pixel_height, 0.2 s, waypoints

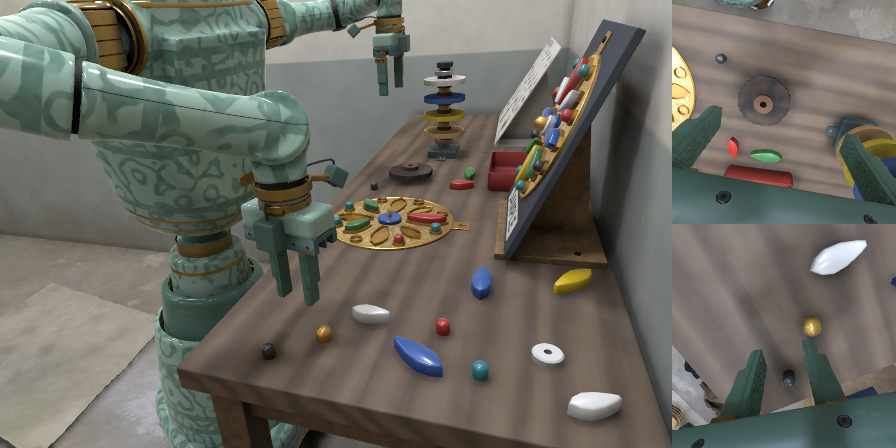R -76 321 519, 1 100 0, 83 -1 -56, 35. L 122 167 1165, 1 100 0, 40 0 92, 110. Base. Camera 388, -3 41 91, 100 8 0

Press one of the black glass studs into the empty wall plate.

R272309060500500501500 L391085221500500500500
